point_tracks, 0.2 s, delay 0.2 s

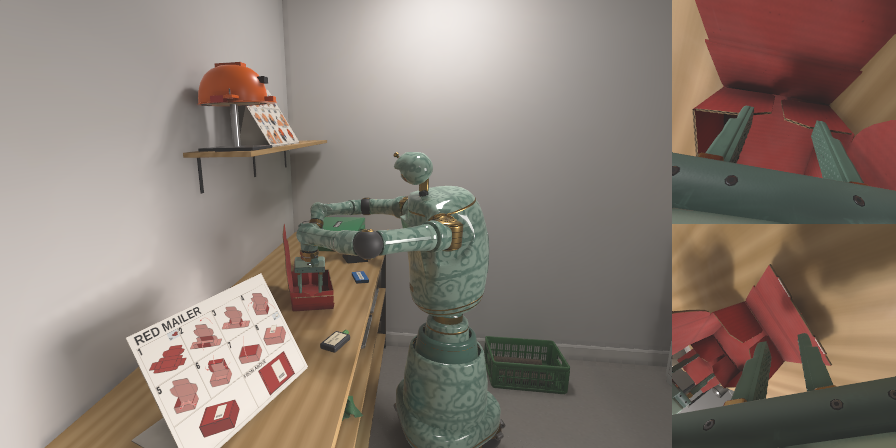R -114 129 1891, -14 92 -36, 28 38 88, 30. L -97 244 1521, 1 97 24, -100 2 -6, 62. Base. Camera 668, -3 -97 -23
0: (314.6, 226.8, 1.934)
1: (308.6, 248.9, 1.869)
2: (312.2, 252.4, 1.913)
10: (308.5, 257.6, 1.492)
11: (298.3, 288.4, 1.519)
12: (320.2, 287.8, 1.523)
base: (0.000, 0.000, 0.000)

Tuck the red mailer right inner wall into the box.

0: (312.9, 241.5, 2.010)
1: (308.6, 259.7, 1.921)
2: (308.9, 264.9, 1.961)
10: (308.1, 260.4, 1.494)
11: (298.1, 291.2, 1.520)
12: (320.2, 290.4, 1.525)
